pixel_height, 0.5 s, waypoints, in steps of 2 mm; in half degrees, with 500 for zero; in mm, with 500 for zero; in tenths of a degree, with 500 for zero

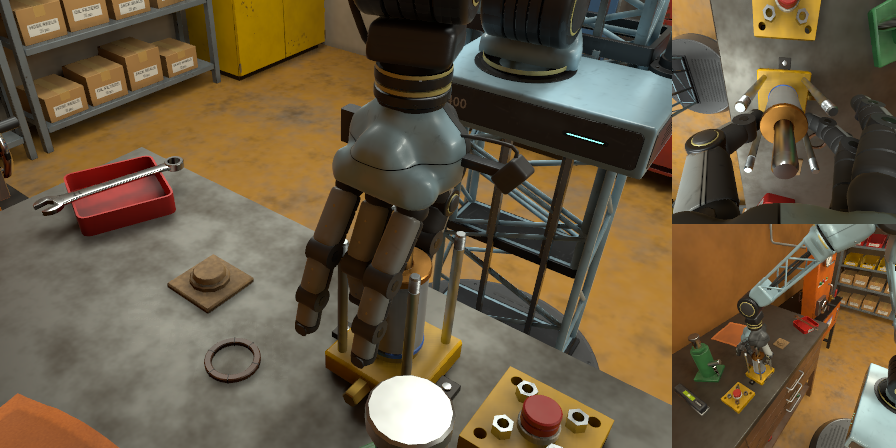R 58 376 445, 0 100 -2, -62 -2 -79, 48, tips 0 -37 175, 30 95 176, 0 34 177, -30 95 176. Base. Camera 1398, 0 58 81, 100 0 0

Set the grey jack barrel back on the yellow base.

R396276508500500500485t500533488i500500500m500450477r500500500 B500500500
